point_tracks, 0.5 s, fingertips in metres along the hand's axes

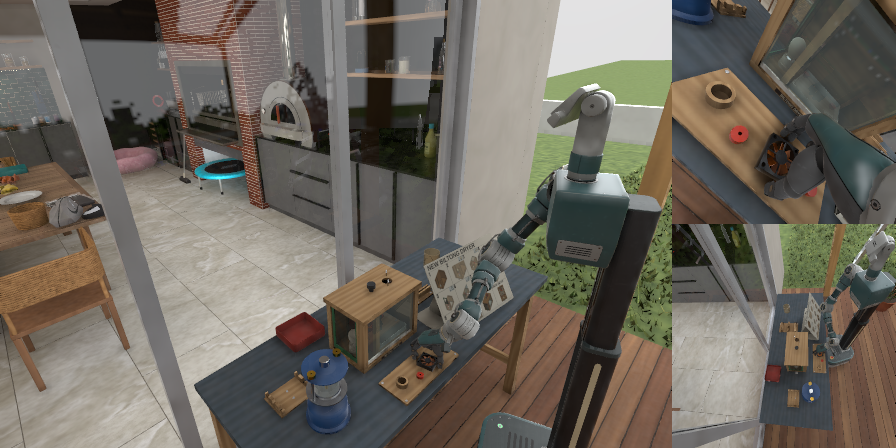R 320 476 1342, 5 90 44, -82 -21 53, 74, tips 15 2 125, 24 91 125, 6 91 125, -10 40 66, -21 39 60. Base. Camera 1803, -5 -90 -43
0: (428.3, 332.3, 1.289)
1: (439.4, 364.4, 1.316)
2: (413.9, 353.5, 1.367)
3 thumb: (0.015, 0.002, 0.125)
4 index: (0.024, 0.091, 0.125)
5 middle: (0.006, 0.091, 0.125)
6 ring: (-0.010, 0.040, 0.066)
7 little: (-0.021, 0.039, 0.060)
base: (0.000, 0.000, 0.000)

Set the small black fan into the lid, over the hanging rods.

0: (428.2, 332.4, 1.290)
1: (437.4, 363.6, 1.321)
2: (415.7, 354.4, 1.364)
3 thumb: (0.015, 0.006, 0.125)
4 index: (0.024, 0.081, 0.125)
5 middle: (0.006, 0.082, 0.125)
